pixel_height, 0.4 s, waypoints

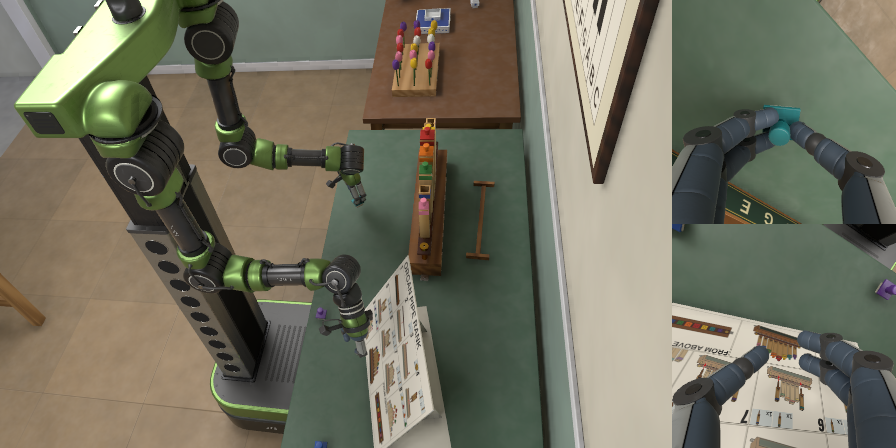R -141 1296 704, -11 99 5, -37 -9 92, 26, tips 0 -22 146, 12 20 147, -12 20 147. L -136 1413 1314, 9 100 -4, -44 7 90, 9, tips 0 13 144, 12 -13 145, -12 -13 146. Base. Camera 1481, -11 76 64, 99 14 0

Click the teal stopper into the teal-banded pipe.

R336389134495529496501t500501500i500500500m500500500 L367185095490441483491t500492497i500505498m500506498 B500500500
